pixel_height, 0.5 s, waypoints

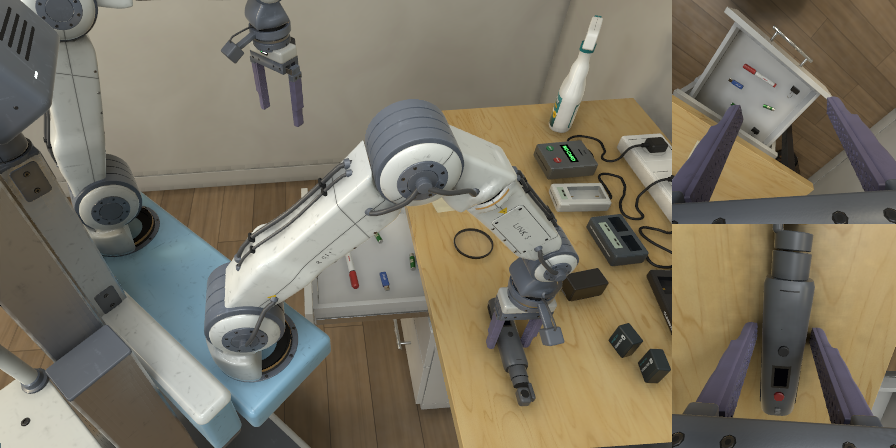R 279 790 440, 0 100 0, -100 0 -2, 50. L -122 542 798, 0 100 0, -75 0 66, 80. Camera 1043, -2 73 68, 100 3 0

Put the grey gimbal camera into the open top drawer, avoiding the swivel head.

R510334273500500500450 L275105500500493500500
